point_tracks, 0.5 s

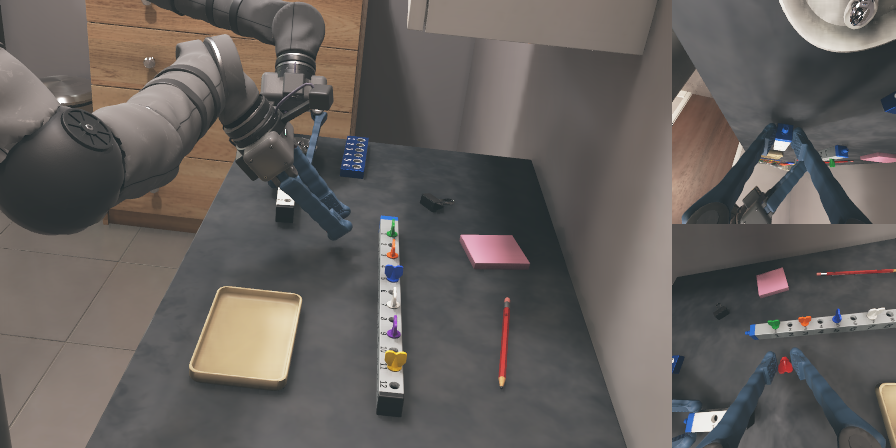R 0 -6 1010, 58 67 46, 5 54 -84, 21. L -72 -69 1158, -5 96 -29, 100 7 5, 24. Camera 525, 8 -88 -47
0: (278.4, 153.2, 0.954)
1: (334.5, 210.3, 1.027)
2: (336.1, 227.0, 0.993)
10: (291.9, 103.1, 1.192)
11: (301.4, 177.5, 1.159)
12: (272.0, 175.4, 1.157)

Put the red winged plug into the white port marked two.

0: (289.0, 138.3, 0.913)
1: (312.8, 214.9, 0.991)
2: (310.6, 231.2, 0.959)
10: (288.0, 121.8, 1.122)
11: (283.3, 200.6, 1.087)
12: (269.2, 199.0, 1.088)
